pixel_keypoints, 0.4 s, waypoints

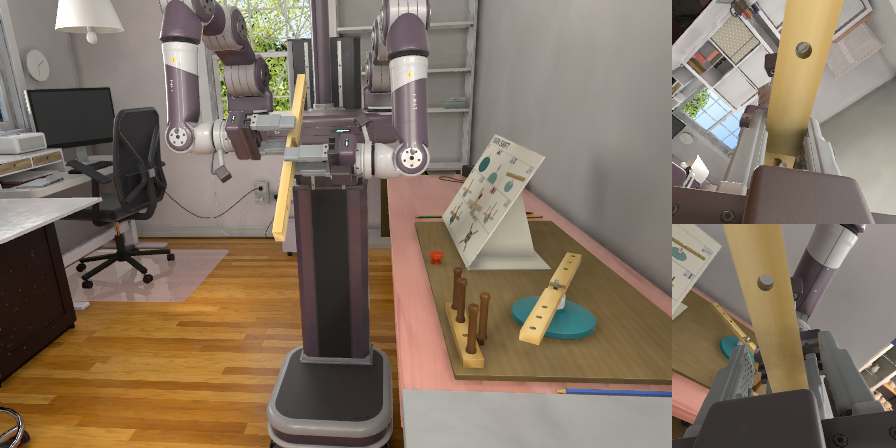R -87 -178 897, 99 0 -12, -10 -53 -84, 56. L -83 -120 860, -99 0 11, -9 -53 -84, 29. Base. Camera 472, -4 -95 -30

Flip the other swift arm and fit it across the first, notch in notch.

R398368499458377485453354515 L518403500454394504458415496 B500500500
